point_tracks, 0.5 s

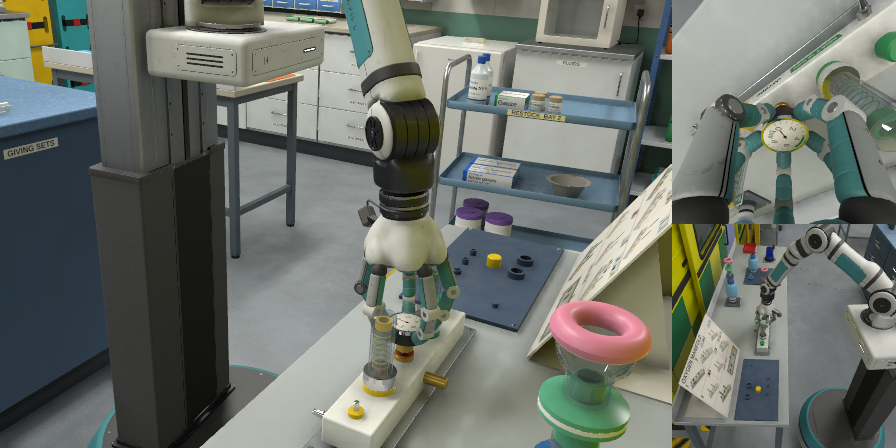R 90 127 841, 5 94 33, 87 12 -47, 45, tips 0 -29 146, 28 -9 146, 18 25 146, -18 25 147, -28 -9 146. Base. Camera 515, 4 -93 -38
0: (403.5, 234.6, 0.802)
1: (381.8, 317.3, 0.857)
2: (428.3, 327.0, 0.826)
3: (0.000, -0.029, 0.146)
4: (0.028, -0.009, 0.146)
5: (0.018, 0.025, 0.146)
6: (-0.018, 0.025, 0.147)
7: (-0.028, -0.009, 0.146)
base: (0.000, 0.000, 0.000)

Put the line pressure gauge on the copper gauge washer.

0: (403.0, 235.8, 0.803)
1: (379.5, 317.9, 0.859)
2: (430.5, 328.5, 0.826)
3: (0.000, -0.033, 0.146)
4: (0.033, -0.011, 0.146)
5: (0.021, 0.029, 0.147)
6: (-0.021, 0.028, 0.147)
7: (-0.033, -0.011, 0.146)
